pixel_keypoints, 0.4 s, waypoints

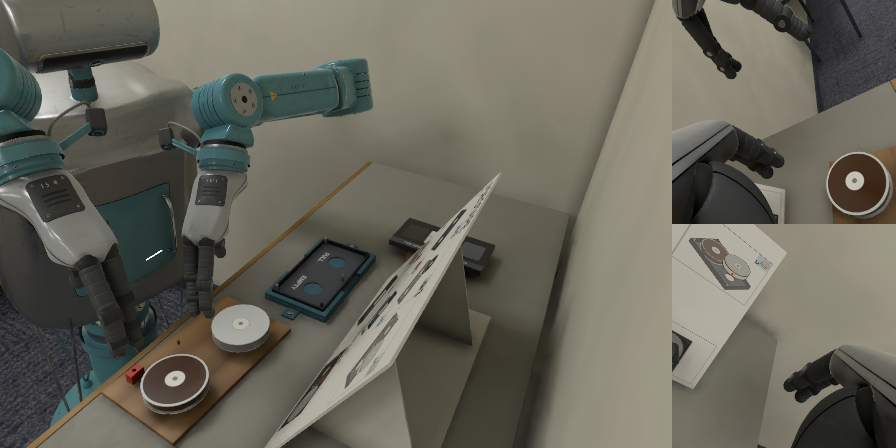R -232 81 481, -5 85 53, 70 40 -59, 96, tips 15 -12 123, 21 106 124, 4 106 125. L -162 68 633, -5 84 53, 1 -53 84, 96, tips 15 12 123, 21 -106 124, 4 -106 125. Base. Camera 1416, 5 -85 -53

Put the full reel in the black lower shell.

R236463499243580500292669500 L323572494359638493312734495
